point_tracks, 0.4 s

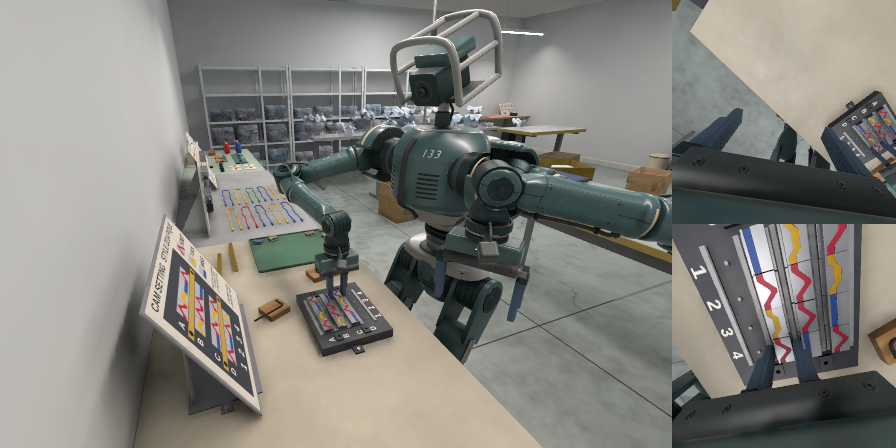R 3 192 928, 1 93 38, -93 15 -34, 26. L 239 132 574, 0 93 38, -82 -22 53, 110. Base. Camera 574, 0 -92 -38
0: (335.7, 253.4, 0.882)
1: (343.6, 289.8, 0.936)
2: (328.3, 293.4, 0.920)
10: (484.6, 236.0, 0.529)
11: (436.0, 287.1, 0.609)
12: (514.3, 312.7, 0.540)
base: (0.000, 0.000, 0.000)

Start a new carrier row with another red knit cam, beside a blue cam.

0: (332.9, 242.5, 0.891)
1: (341.0, 279.5, 0.943)
2: (325.4, 282.3, 0.930)
